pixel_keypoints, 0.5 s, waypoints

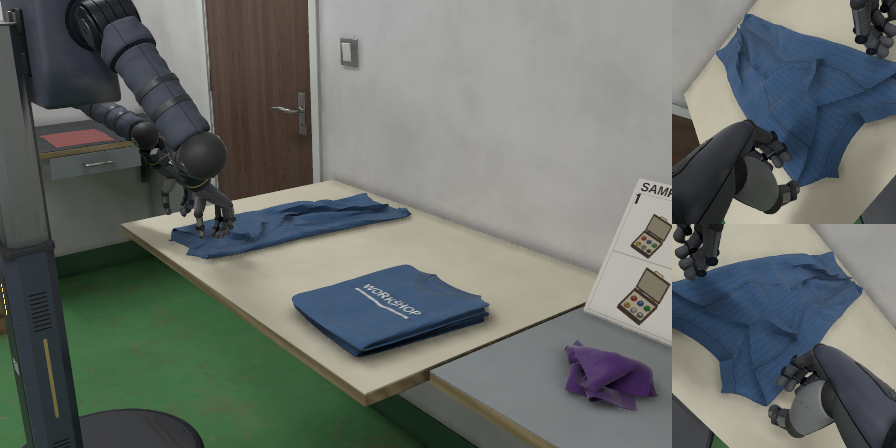R -320 21 1873, -11 98 17, 66 -5 75, 25, tips 15 27 124, 21 67 125, 4 67 126, -12 67 121, -28 69 109. L -438 -36 2046, -18 95 25, -93 -7 -37, 24, tips 15 -27 124, 21 -66 125, 4 -66 125, -12 -67 122, -27 -69 109. Base. Camera 1489, -2 -95 -32

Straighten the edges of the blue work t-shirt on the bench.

R379468509366538508383536510t500500500i500500500m500500500r500500500l500500500 L348441510336502511349503509t500500500i500500500m500500500r500501500l500500500 B500500500
